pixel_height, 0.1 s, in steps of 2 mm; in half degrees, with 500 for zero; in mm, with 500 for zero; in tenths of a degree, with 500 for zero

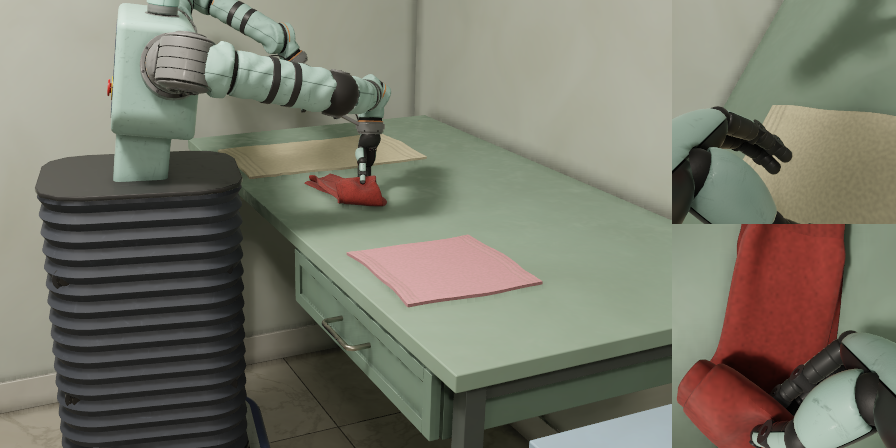R 59 606 1989, -6 62 -78, 5 78 62, 6, tips 12 24 106, 17 43 106, 3 42 105. L -50 512 2340, 0 100 0, -100 0 9, 54, tips 13 -6 104, 18 -73 105, 3 -73 105. Base. Camera 1445, 0 33 94, 100 0 0

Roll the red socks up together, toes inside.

R362182420500500500494t502514496i500496498m500502499 L316108466t500501500i500499500m500500500
